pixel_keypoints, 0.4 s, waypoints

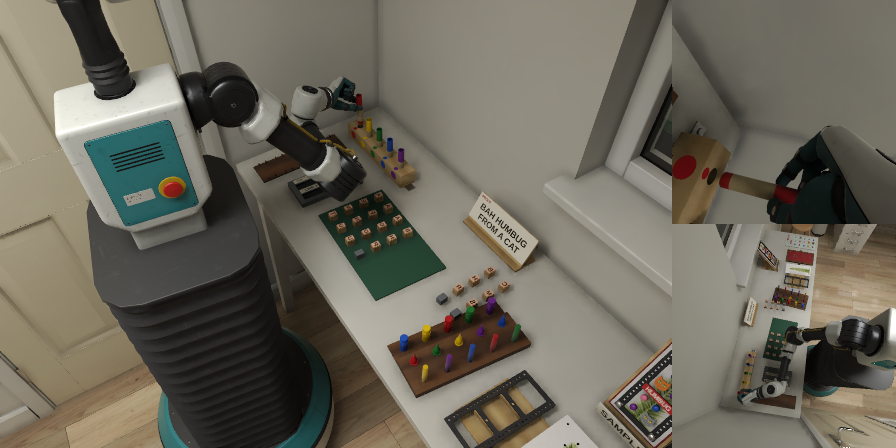R 64 -353 1622, 85 21 48, -17 -75 63, 3, tips 15 34 124, 15 61 125, 6 44 70, -10 40 62, -21 38 54. Base. Camera 1850, -7 -67 -74

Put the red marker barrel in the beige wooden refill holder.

R486307505521328507520324504t501510497i501492498m500500500r500500500l501501501 B500500500
